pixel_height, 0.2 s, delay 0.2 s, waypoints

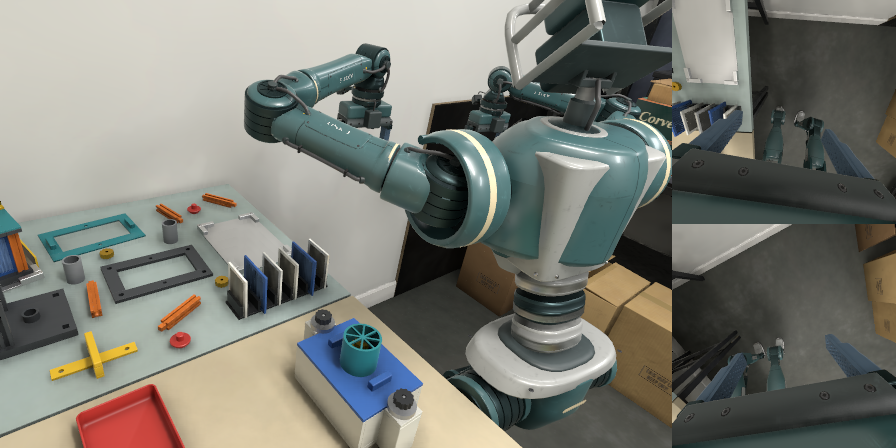R 459 414 1218, 0 100 0, 89 0 45, 110. L 92 365 977, 0 100 0, 89 0 45, 110. Base. Camera 613, 5 49 87, 99 -11 0

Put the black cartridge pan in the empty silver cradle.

R478152199 L358154248 B499507488
